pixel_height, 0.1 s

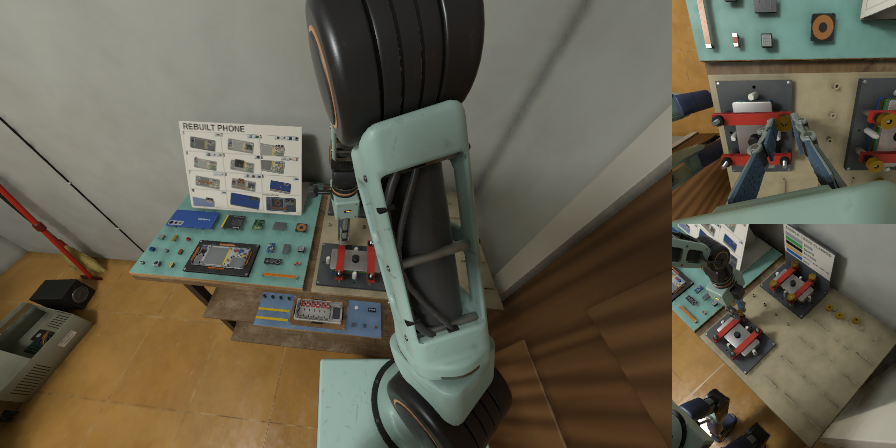R 21 566 450, 0 100 0, -15 0 99, 25. Base. Head 0 49. Camera 639, 0 75 66, 100 0 0

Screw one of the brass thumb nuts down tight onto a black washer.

R342234072499560500494 B500500500
